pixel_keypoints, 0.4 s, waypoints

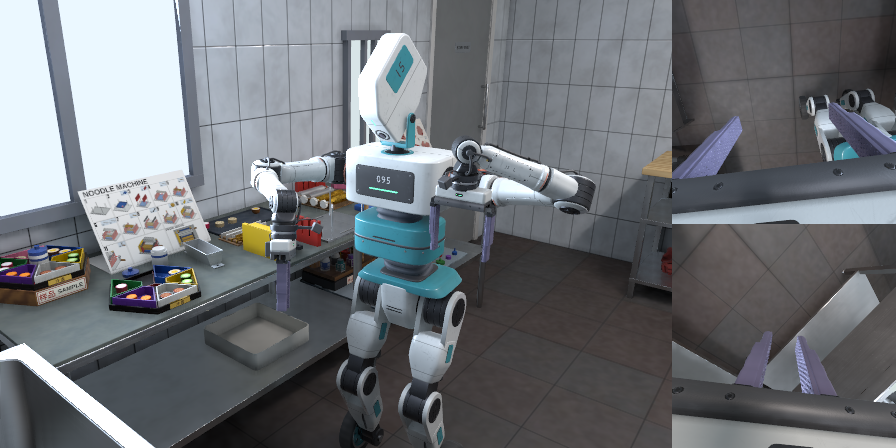R -132 203 1400, -1 100 3, -5 3 -100, 35. L 313 67 1413, 1 95 32, -81 -19 56, 128. Base. Camera 1626, 0 -95 -32

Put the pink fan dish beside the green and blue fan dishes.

R447547501448615500445621500 L624470500595529500649547500 B424502476
